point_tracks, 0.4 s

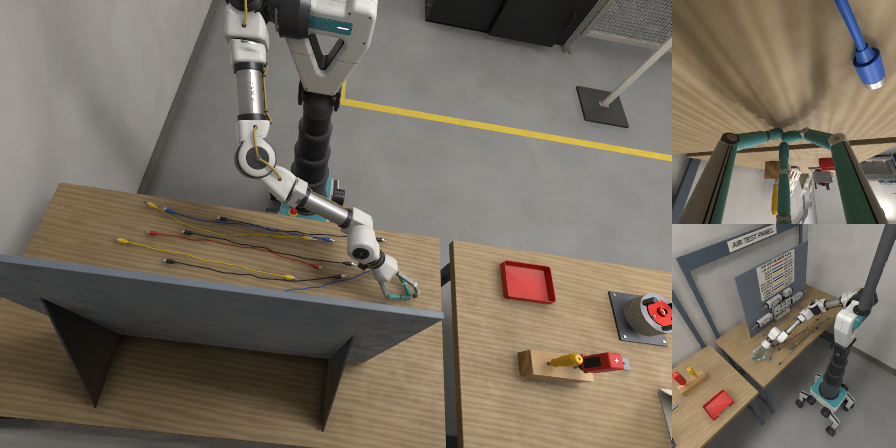R 237 229 1212, 57 60 56, 70 -72 5, 4, tips 0 -8 201, 1 2 194, -14 8 199. Base. Camera 1964, 13 -44 -89
0: (390.1, 274.7, 1.145)
1: (405.8, 296.6, 1.212)
2: (410.9, 291.3, 1.213)
3: (0.000, -0.008, 0.201)
4: (0.001, 0.002, 0.194)
5: (-0.014, 0.008, 0.199)
base: (0.000, 0.000, 0.000)

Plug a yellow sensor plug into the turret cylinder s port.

0: (390.1, 274.6, 1.146)
1: (405.2, 297.5, 1.212)
2: (412.0, 290.4, 1.213)
3: (0.000, -0.015, 0.199)
4: (0.013, 0.008, 0.199)
5: (-0.013, 0.008, 0.199)
